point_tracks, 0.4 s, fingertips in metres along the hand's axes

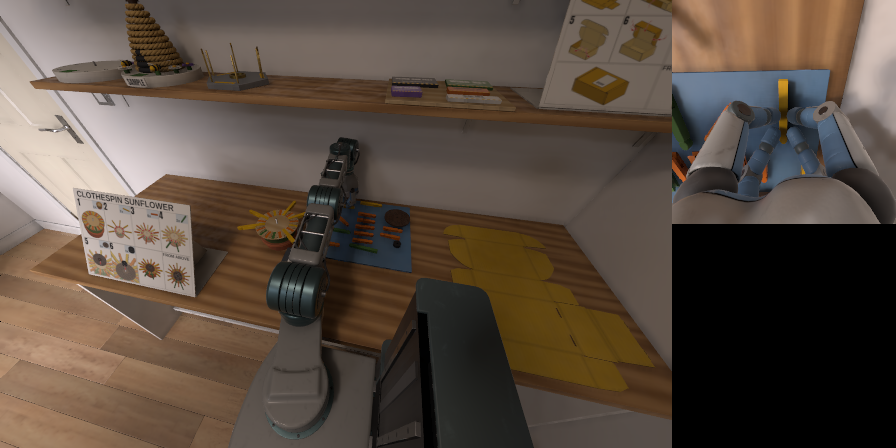R 43 -98 1019, 0 71 70, 85 -37 37, 20, tips 0 -19 157, 19 0 157, 0 19 157, -20 0 157. Base. Head -78 44. Camera 675, 0 -72 -69
0: (345.2, 179.1, 0.934)
1: (340.8, 202.9, 1.011)
2: (348.1, 200.0, 1.026)
3 thumb: (0.000, -0.019, 0.157)
4 index: (0.019, 0.000, 0.157)
5 middle: (0.000, 0.019, 0.157)
6 ring: (-0.020, 0.000, 0.157)
base: (0.000, 0.000, 0.000)
head: (-1.361, 0.767)

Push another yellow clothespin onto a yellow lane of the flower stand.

0: (345.2, 179.1, 0.934)
1: (342.0, 202.5, 1.014)
2: (347.0, 200.5, 1.024)
3 thumb: (0.000, -0.013, 0.157)
4 index: (0.011, 0.000, 0.157)
5 middle: (0.000, 0.012, 0.157)
6 ring: (-0.013, 0.000, 0.157)
head: (-1.360, 0.767)
